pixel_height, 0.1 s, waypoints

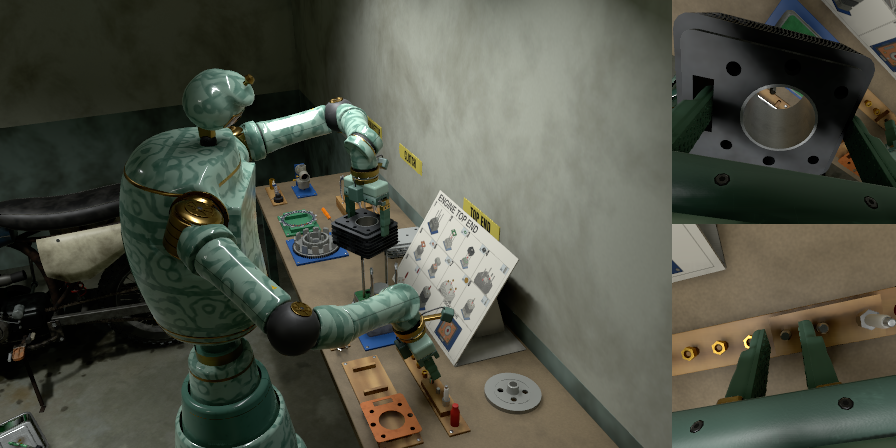R 158 917 1083, 36 93 10, 28 0 -96, 26. L 38 692 1372, 1 100 -1, 67 -1 -74, 106. Base. Camera 976, -3 45 89, 100 6 0

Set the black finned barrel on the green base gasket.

R430368060499499500500 L372225288500527500490 B500500500
